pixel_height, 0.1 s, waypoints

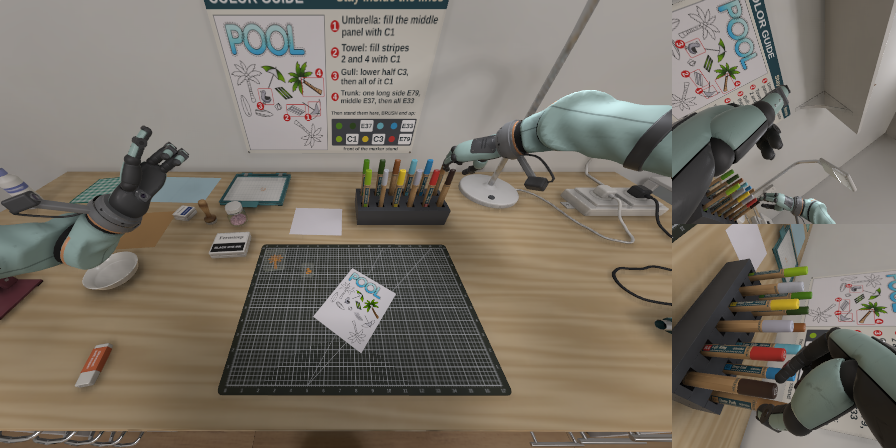R 279 269 459, 17 82 55, -94 -4 35, 15, tips 12 20 104, 13 59 106, 6 37 62. L -239 159 289, 86 -46 -23, -18 15 -97, 0, tips 55 -80 67, 19 -57 83, 5 -59 87. Base. Head 0 23. Camera 429, 0 69 72, 100 0 0

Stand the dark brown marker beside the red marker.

R469165192500500500513t500489500i499511499m500500500 L166163270t500500500i500499500m500500500 B500500500 E503502
